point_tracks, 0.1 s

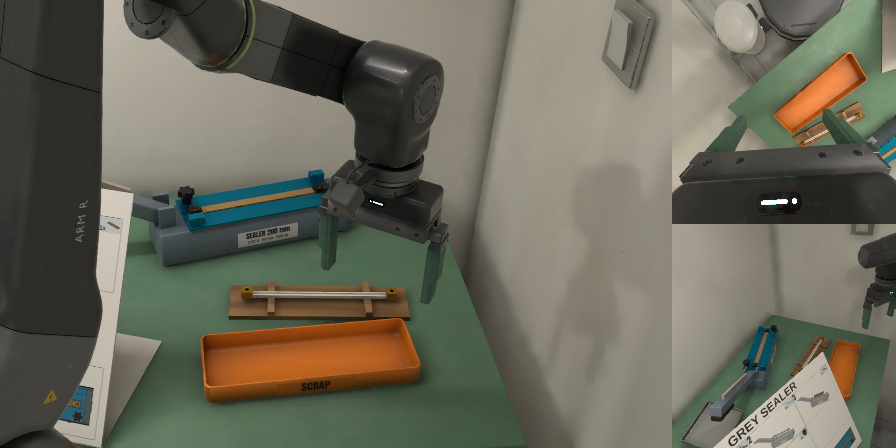R 46 55 921, -6 83 56, -90 -29 34, 110. Base. Camera 780, 5 -83 -56
0: (386.2, 179.8, 0.854)
1: (431.3, 291.0, 0.899)
2: (324.2, 255.0, 0.943)
base: (0.000, 0.000, 0.000)

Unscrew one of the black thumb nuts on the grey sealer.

0: (386.2, 179.8, 0.854)
1: (431.3, 290.8, 0.899)
2: (324.3, 255.0, 0.943)
base: (0.001, -0.001, 0.012)
